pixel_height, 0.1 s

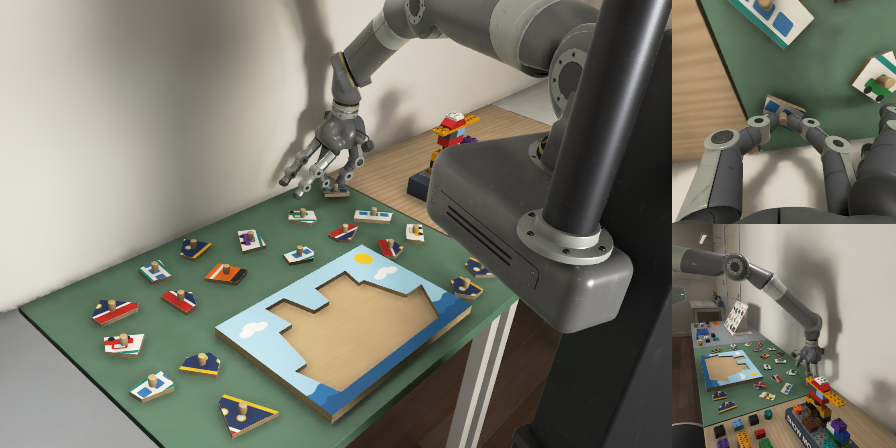R 62 740 1410, -4 100 5, -82 0 -57, 8, tips 0 -18 176, 30 122 159, 0 13 178, -30 122 159. Base. Camera 782, 4 52 85, 100 -9 0

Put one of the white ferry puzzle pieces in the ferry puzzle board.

R336176059500497500492t500509497i500492506m500486494r500492506 B500500500
